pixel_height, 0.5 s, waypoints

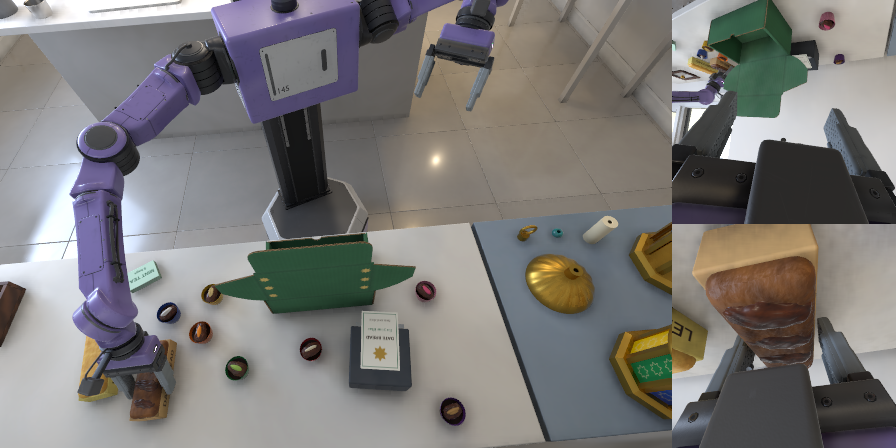R -410 746 81, 6 88 -47, 99 -1 11, 68. L 198 435 565, -35 65 -67, 86 -5 -51, 94. Base. Camera 777, -3 85 53, 100 4 0

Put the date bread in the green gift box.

R150387028500501501497 L444096342500500500500
